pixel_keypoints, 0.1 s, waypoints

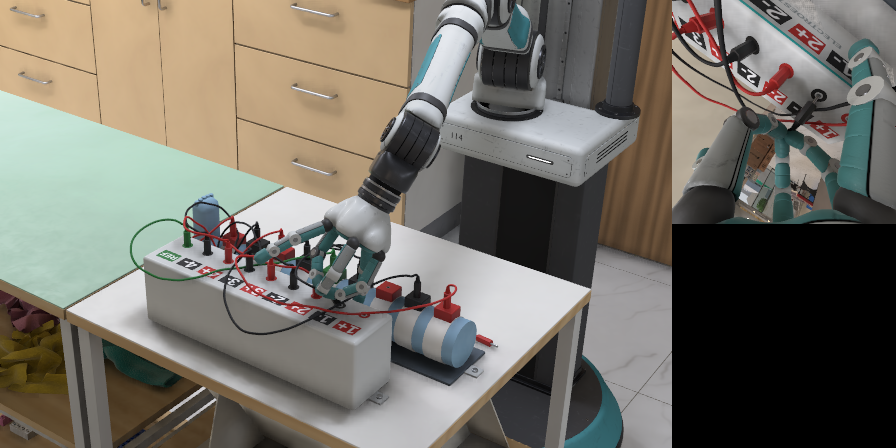R -21 99 1628, -51 85 10, 50 39 -77, 0, tips 0 -8 136, 100 -32 139, 5 5 136, -6 5 136, -101 -33 139. Base. Camera 1006, 1 -89 -46

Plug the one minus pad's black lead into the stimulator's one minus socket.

R526488499483590501490599501t500506495i501500499m496496496r505497497l500500500 B500500500
